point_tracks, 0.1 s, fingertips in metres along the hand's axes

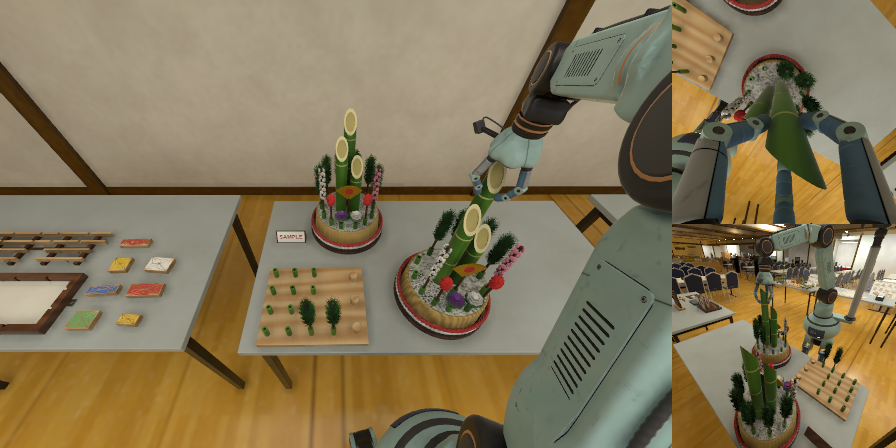R 359 -82 593, -1 62 78, 100 -4 5, 36, tips 0 -24 146, 24 14 146, -23 13 146. Base. Camera 817, 0 -68 -73
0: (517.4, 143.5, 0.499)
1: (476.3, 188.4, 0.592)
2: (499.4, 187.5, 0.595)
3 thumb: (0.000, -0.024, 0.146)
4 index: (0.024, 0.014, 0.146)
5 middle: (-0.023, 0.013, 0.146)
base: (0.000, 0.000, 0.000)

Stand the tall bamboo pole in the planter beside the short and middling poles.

0: (516.1, 145.9, 0.503)
1: (478.5, 189.9, 0.596)
2: (495.3, 189.3, 0.598)
3 thumb: (0.000, -0.010, 0.140)
4 index: (0.005, 0.003, 0.138)
5 middle: (-0.005, 0.004, 0.138)
